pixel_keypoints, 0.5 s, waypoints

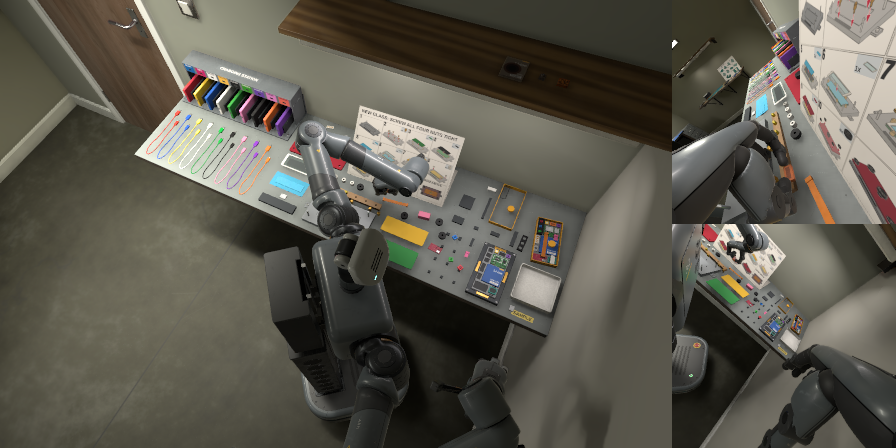R 326 381 1046, 8 67 74, 51 -66 54, 96, tips 17 -13 122, 29 106 123, 6 107 125, -18 107 121. L 181 -119 1672, 8 49 87, 94 25 -23, 6, tips 17 -29 108, 25 -60 109, 6 -44 66, -13 -41 59. Base. Camera 2304, -8 -47 -88

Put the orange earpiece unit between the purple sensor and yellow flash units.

R647710500630778500647713500t500500500i500500500r500500500 L566438483563485457560483455t501497498i500503498m500500500r500500500 B500500500
